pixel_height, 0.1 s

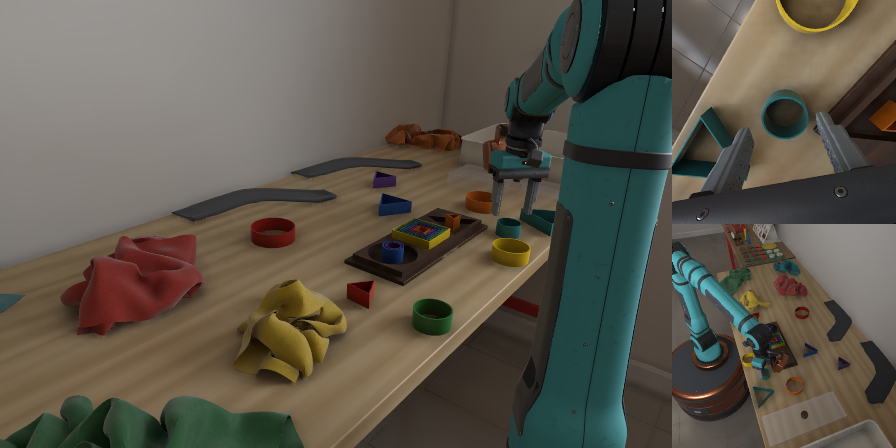R 379 403 1054, 0 100 0, -98 0 -19, 62. Camera 462, 1 39 92, 100 -3 0

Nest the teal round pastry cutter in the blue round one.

R510215043500500500497
